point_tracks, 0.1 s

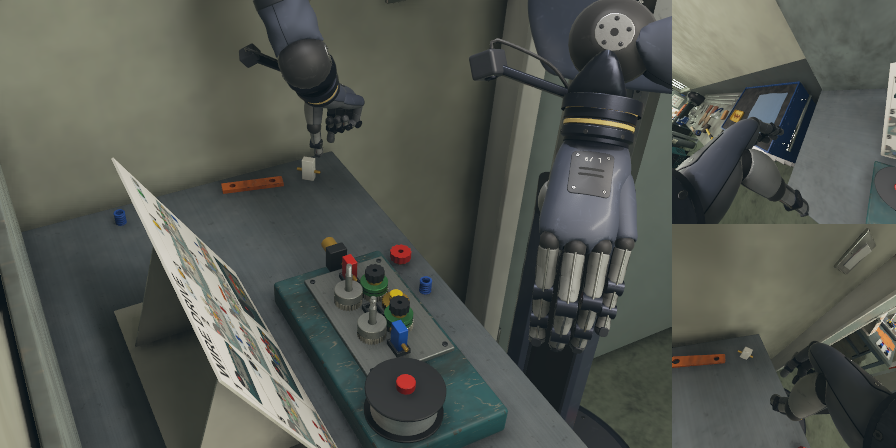R -18 -133 1317, -5 78 63, 45 -55 71, 16, tips 15 25 125, 15 69 126, 6 44 74, -10 40 66, -22 39 59. L 192 58 734, 0 78 62, 26 -60 76, 96, tips 15 12 123, 21 -106 124, 4 -106 125, -13 -107 122, -28 -104 102. Camera 1739, 0 -78 -62
0: (326.8, 74.7, 1.241)
1: (318.6, 146.2, 1.304)
2: (328.9, 135.5, 1.330)
3: (0.015, 0.025, 0.125)
4: (0.015, 0.069, 0.126)
5: (0.006, 0.044, 0.074)
6: (-0.010, 0.040, 0.066)
7: (-0.022, 0.039, 0.059)
10: (573.1, 178.7, 0.659)
11: (552.1, 247.6, 0.778)
12: (544.3, 332.7, 0.690)
13: (0.015, 0.012, 0.123)
14: (0.021, -0.106, 0.124)
15: (0.004, -0.106, 0.125)
16: (-0.013, -0.107, 0.122)
17: (-0.028, -0.104, 0.102)

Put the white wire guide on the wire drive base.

0: (317.4, 71.9, 1.292)
1: (312.1, 141.3, 1.354)
2: (320.4, 130.7, 1.380)
3: (0.015, 0.026, 0.124)
5: (0.007, 0.044, 0.074)
6: (-0.010, 0.040, 0.065)
7: (-0.021, 0.039, 0.059)
10: (572.7, 179.0, 0.659)
11: (551.8, 247.8, 0.778)
12: (544.0, 332.9, 0.690)
